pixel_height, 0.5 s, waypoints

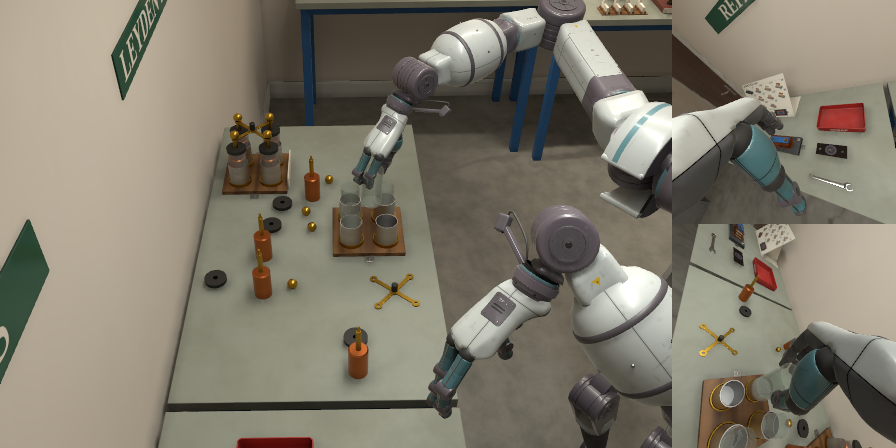R 83 1016 1373, -18 98 12, -60 -1 -80, 43, tips 22 26 153, 30 89 155, 6 89 154. L 193 842 638, 0 100 0, 79 0 62, 119, tips 22 14 152, 30 -130 154, 6 -130 154. Base. Camera 1243, -1 65 76, 100 1 0

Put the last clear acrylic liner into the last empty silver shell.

R389190180500499499485t501517496i500489498m500494499 L472374401500500500500 B500500500
